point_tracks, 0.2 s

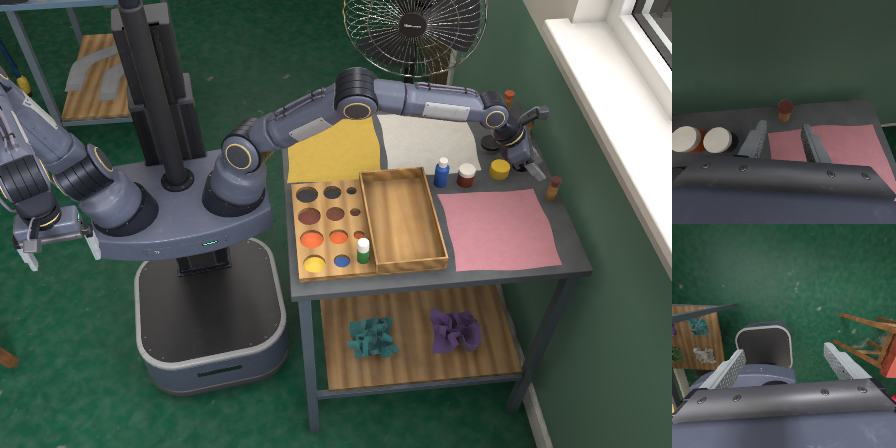R -536 67 1293, 1 65 76, -97 18 -14, 110. L 496 -138 1605, 64 54 54, -8 75 -65, 48. Base. Camera 1238, -1 -65 -76
0: (43.2, 217.2, 1.202)
1: (98.0, 251.0, 1.303)
2: (30.1, 263.1, 1.284)
10: (512.9, 137.0, 1.540)
11: (538.9, 176.7, 1.583)
12: (535.6, 157.3, 1.627)
base: (0.000, 0.000, 0.000)

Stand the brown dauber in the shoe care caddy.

0: (43.1, 217.4, 1.202)
1: (97.9, 251.2, 1.303)
2: (30.0, 263.3, 1.284)
10: (518.7, 143.2, 1.555)
11: (544.3, 182.3, 1.598)
12: (541.0, 163.0, 1.642)
